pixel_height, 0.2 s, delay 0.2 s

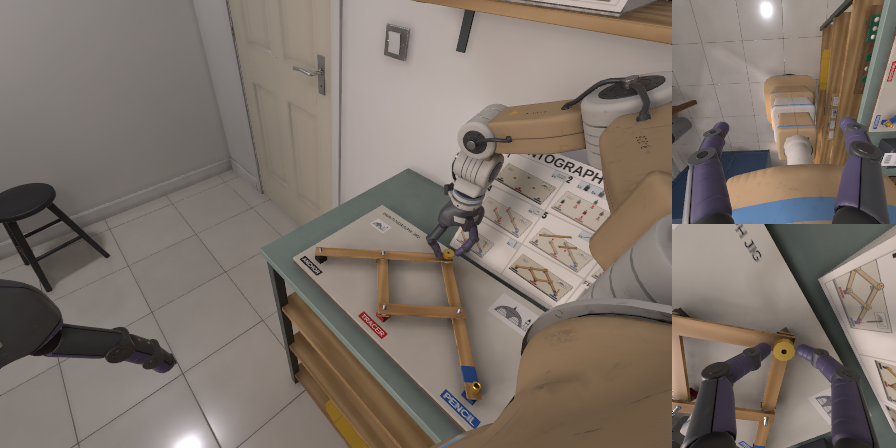R 263 566 526, 0 100 0, 100 0 8, 29, tips 0 -23 146, 0 23 147. L -211 285 87, 0 100 -1, 76 0 65, 126, tips 0 75 146, 0 -74 147. Base. Head -40 42. Camera 635, 0 67 74, 100 0 0

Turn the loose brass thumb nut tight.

R448251069500494500478t500506499i500491498 L063419350 B500500500 E500500
